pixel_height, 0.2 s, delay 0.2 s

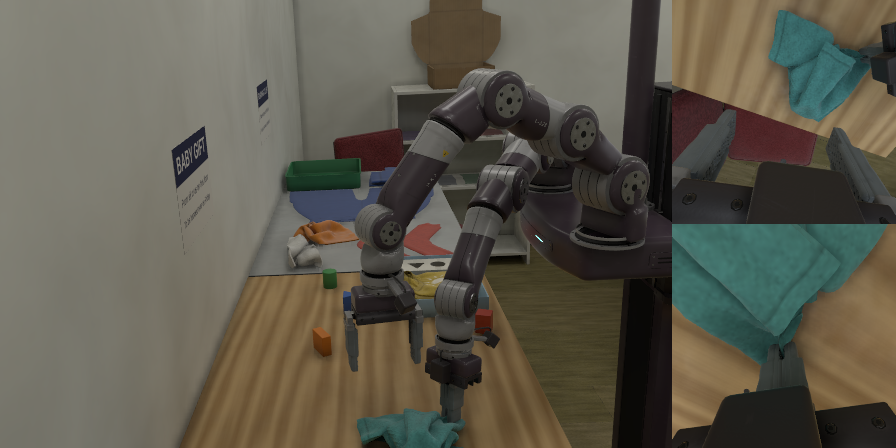R 176 719 1111, -6 100 -8, -64 3 77, 4. L 51 540 1007, 0 100 0, 99 0 16, 94. Base. Camera 734, -2 29 96, 100 5 0

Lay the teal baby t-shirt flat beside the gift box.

R451408024503502498502 L383357195 B500500500
